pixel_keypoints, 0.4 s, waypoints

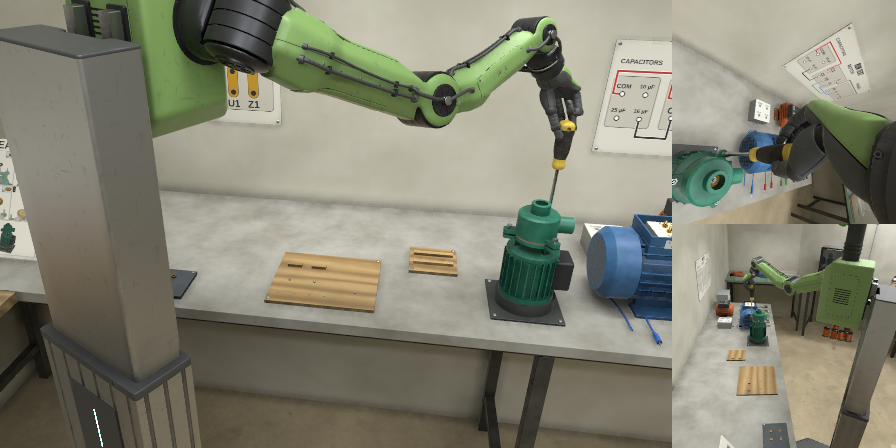R 470 -190 1221, 22 97 13, 64 -24 73, 26, tips 15 26 124, 24 65 125, 6 68 125, -10 40 63. Base. Camera 767, 2 -89 -46

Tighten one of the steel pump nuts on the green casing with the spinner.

R743276469720362509732363488t502520495i499491498m499490497r500500495 B500500500
